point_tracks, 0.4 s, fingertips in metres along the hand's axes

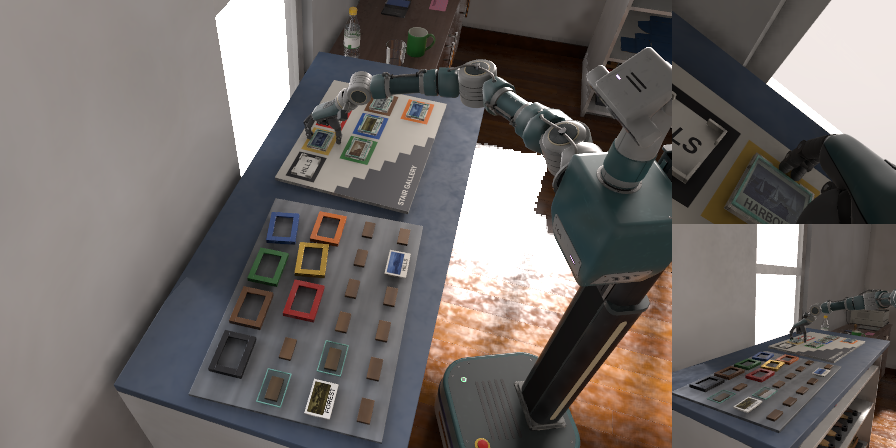R -36 -268 1717, -1 66 75, -94 -26 21, 77, tips 15 1 124, 23 93 126, 6 93 125, -10 40 66, -22 40 59. Base. Camera 1144, 1 -66 -75
0: (323.0, 104.5, 1.626)
1: (338.1, 139.8, 1.707)
2: (308.5, 132.7, 1.727)
3 thumb: (0.015, 0.001, 0.124)
4 index: (0.023, 0.093, 0.126)
5 middle: (0.006, 0.093, 0.125)
6 ring: (-0.010, 0.040, 0.066)
7 little: (-0.022, 0.040, 0.059)
base: (0.000, 0.000, 0.000)

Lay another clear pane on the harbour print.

0: (323.5, 104.6, 1.626)
1: (338.5, 140.0, 1.707)
2: (309.0, 132.9, 1.727)
4 index: (0.023, 0.092, 0.126)
5 middle: (0.006, 0.092, 0.125)
7 little: (-0.021, 0.039, 0.059)
